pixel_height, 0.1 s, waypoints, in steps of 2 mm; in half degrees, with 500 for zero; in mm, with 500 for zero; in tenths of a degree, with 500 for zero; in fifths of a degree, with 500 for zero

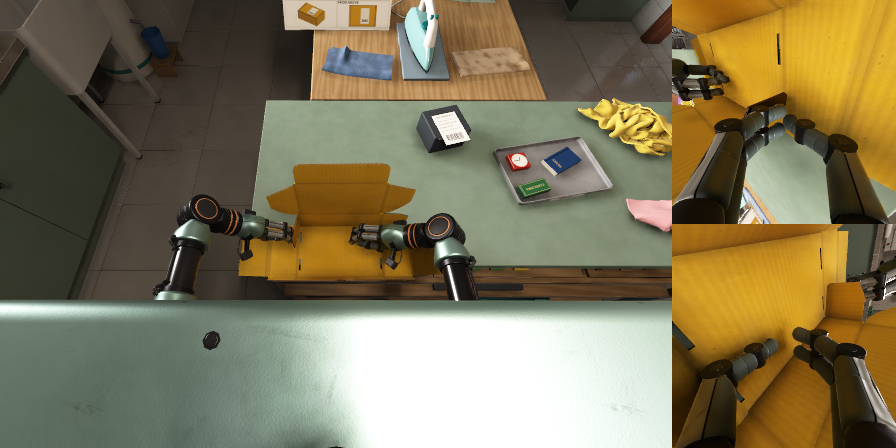R 64 752 289, -75 64 17, -61 -77 19, 16, tips 0 -15 144, 12 17 147, -12 18 147. L -132 744 298, 68 73 8, -73 68 6, 0, tips 0 8 143, 12 -5 145, -12 -5 145. Base. Head 0 66. Camera 1628, 0 91 41, 100 0 0

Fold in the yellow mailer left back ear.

R359243430497501499542t500459504i500500500m500500500 L291237442505500498506t500503502i500494502m500496501 B500500500 E501500
